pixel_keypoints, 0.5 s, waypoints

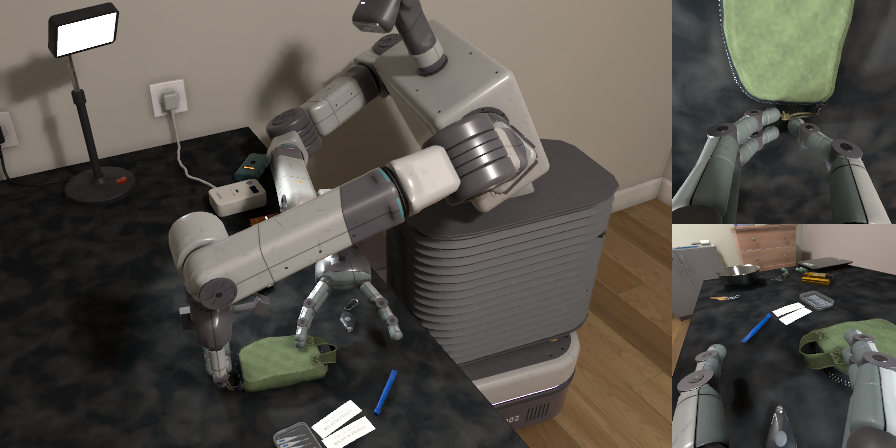R 19 171 1021, 7 82 -57, -100 4 -5, 126, tips 0 -75 146, 12 74 147, -12 74 146. L -176 223 987, 0 82 57, 24 55 -80, 9, tips 0 13 145, 12 -13 147, -12 -13 147. Camera 765, 0 -82 -57

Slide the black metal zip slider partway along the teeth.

R506567503555661502470671506t500500500i500500500m500485505 L375632501385727504383713497t500497500i500503500m500509500
